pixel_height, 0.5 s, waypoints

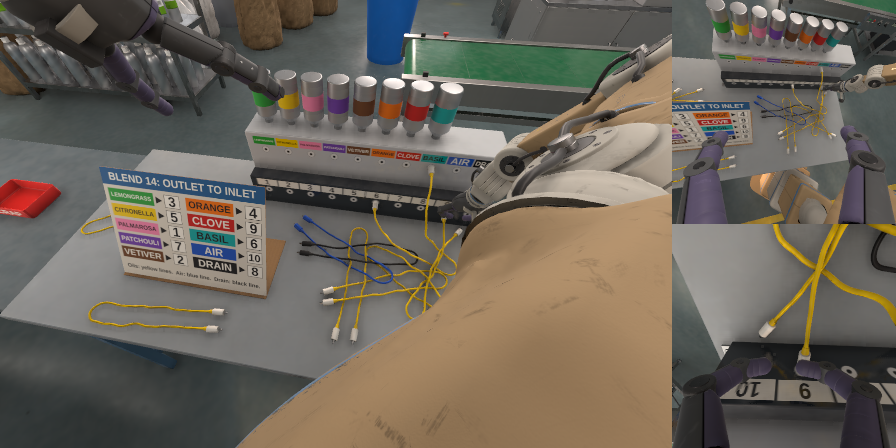R 352 626 506, 6 94 33, -98 0 17, 25, tips 0 -21 131, 0 20 130. L -135 151 288, 33 82 48, 94 -25 -22, 126, tips 0 75 146, 0 -74 147. Base. Head -45 52. Camera 706, 0 79 61, 100 0 0

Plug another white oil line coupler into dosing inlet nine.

R444213071499500500501t500500500i500500500 L210097555500500500500 B500500500 E502499
